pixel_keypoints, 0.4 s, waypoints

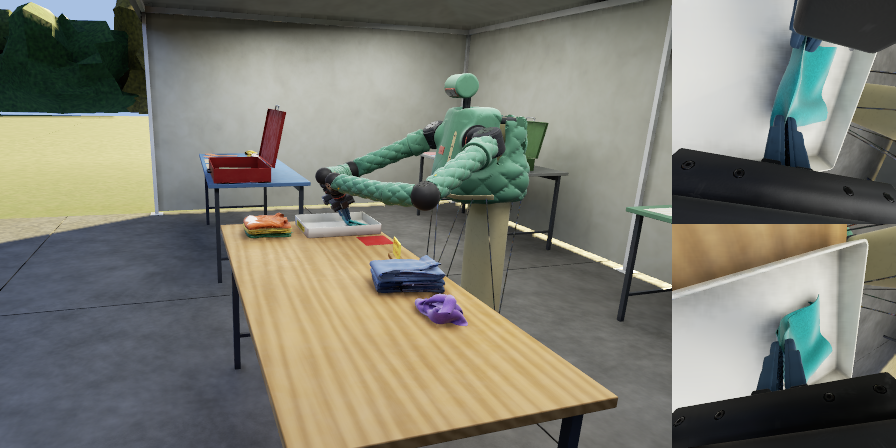R 29 -55 2480, 42 89 19, 87 -45 17, 5. L 58 -31 2391, 32 80 51, 88 -45 16, 2. Base. Camera 644, 3 -97 -25

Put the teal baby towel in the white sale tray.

R488459499500490500501488499 L496468498507495499505497500
